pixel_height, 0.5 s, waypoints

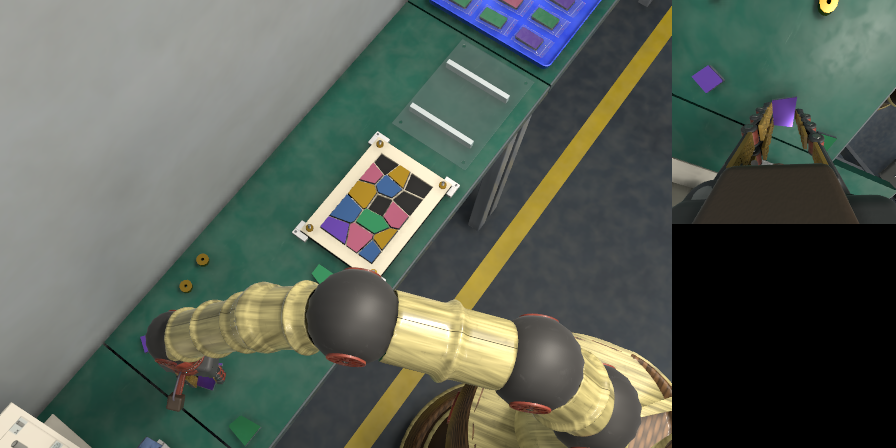R -286 1464 310, 0 100 0, 99 0 -14, 35. Base. Camera 1520, -3 92 39, 100 3 0

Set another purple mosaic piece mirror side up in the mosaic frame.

R284300067499452500497 B500500500
